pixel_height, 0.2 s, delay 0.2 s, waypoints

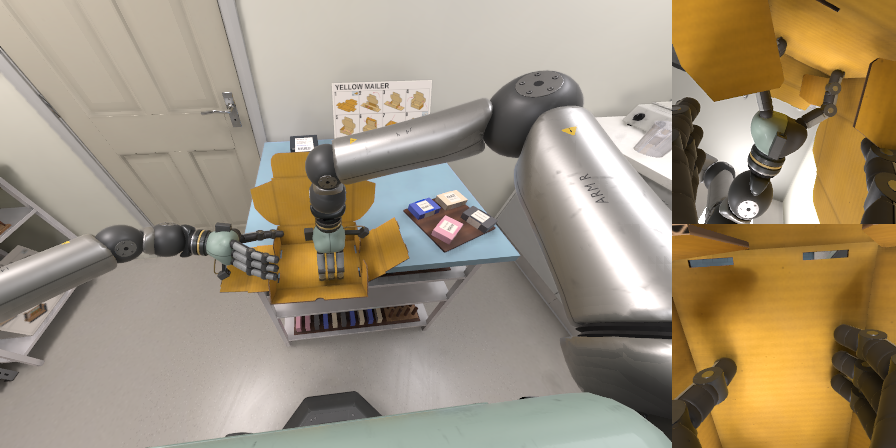R -17 530 357, 0 100 -1, 10 -1 -99, 78, tips 0 -49 145, 23 48 146, 0 47 146, -23 47 147. L -148 448 335, 97 22 5, -13 33 93, 126, tips 0 74 145, 23 -74 147, 0 -74 147, -23 -75 146. Base. Head -6 47. Camera 550, 0 73 68, 100 0 0

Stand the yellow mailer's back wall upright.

R329262006501500499497t500500501i500503501m500497500r500501501 L274252099497500500500t500497501i500500500m500500500r500500500 B500500500
